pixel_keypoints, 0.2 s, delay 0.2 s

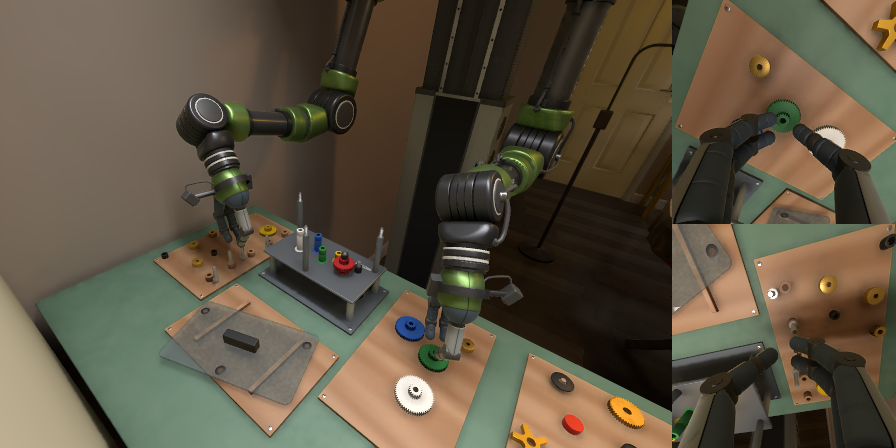R -208 28 645, -5 85 53, -71 -40 58, 13, tips 0 -15 145, 12 15 146, -12 14 146. L 166 189 492, -5 84 54, -14 53 -84, 18, tips 0 18 145, 12 -16 146, -12 -16 146. Base. Camera 459, 6 -85 -53

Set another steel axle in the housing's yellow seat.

R386445512397524514391516508t500500500i500499500m500500500 L622592500604691496600657504t500500500i500500500m500500500 B500500500
